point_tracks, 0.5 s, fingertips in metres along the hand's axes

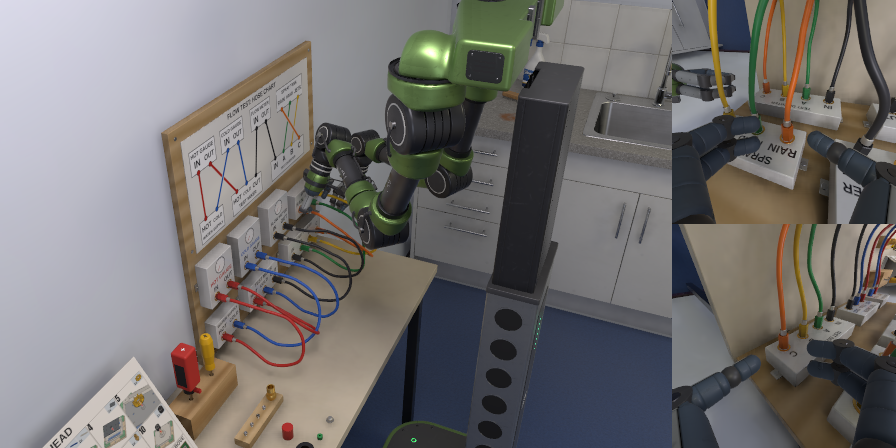R 4 -43 2150, -46 89 -3, -24 -16 -96, 45, tips 0 -32 130, 12 30 130, -12 30 130. L -62 -59 1960, -9 54 84, -49 71 -51, 45, tips 0 32 130, 12 -31 130, -12 -30 130. Base. Camera 2106, -1 -84 -54
0: (353.6, 176.3, 2.154)
1: (338.6, 211.5, 2.181)
2: (333.7, 207.7, 2.119)
3 thumb: (0.000, -0.032, 0.130)
4 index: (0.012, 0.030, 0.130)
5 middle: (-0.012, 0.030, 0.130)
10: (316.4, 178.0, 1.860)
11: (308.0, 210.5, 1.944)
12: (319.4, 194.9, 1.977)
13 thumb: (0.000, 0.032, 0.130)
14 index: (0.012, -0.031, 0.130)
15 middle: (-0.012, -0.030, 0.130)
base: (0.000, 0.000, 0.000)

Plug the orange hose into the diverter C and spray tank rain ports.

0: (373.1, 147.5, 2.075)
1: (355.7, 183.5, 2.103)
2: (351.7, 179.0, 2.040)
10: (345.5, 174.2, 1.812)
11: (325.3, 200.9, 1.900)
12: (338.4, 186.5, 1.933)
15 middle: (-0.012, -0.030, 0.131)
